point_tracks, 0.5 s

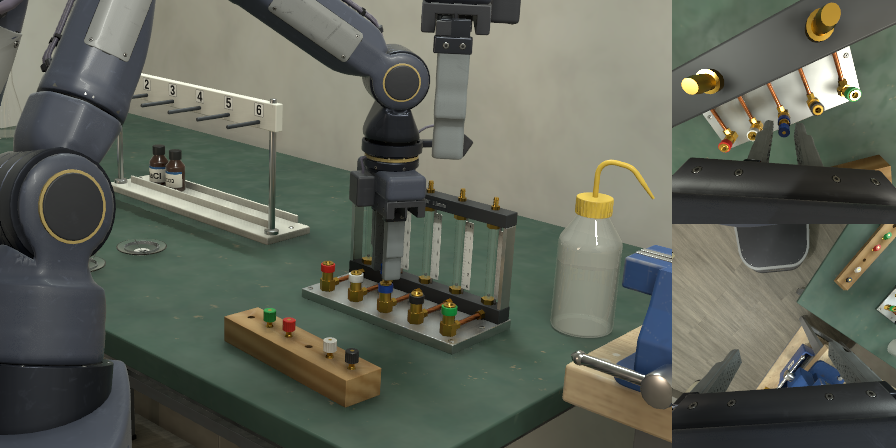R 84 -74 790, -3 96 29, 11 -29 95, 110. L 59 48 1259, -3 96 29, 29 29 -91, 26. Camera 484, 3 -96 -29
0: (458.3, -42.6, 0.755)
1: (446.9, 142.0, 0.728)
2: (447.8, 107.2, 0.852)
10: (390.0, 165.2, 1.224)
11: (391.7, 269.9, 1.238)
12: (378.6, 257.3, 1.280)

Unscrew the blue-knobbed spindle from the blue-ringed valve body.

0: (458.1, -42.5, 0.755)
1: (446.9, 142.1, 0.728)
2: (447.8, 107.2, 0.852)
10: (389.8, 165.2, 1.223)
11: (388.0, 266.2, 1.249)
12: (382.3, 260.7, 1.268)
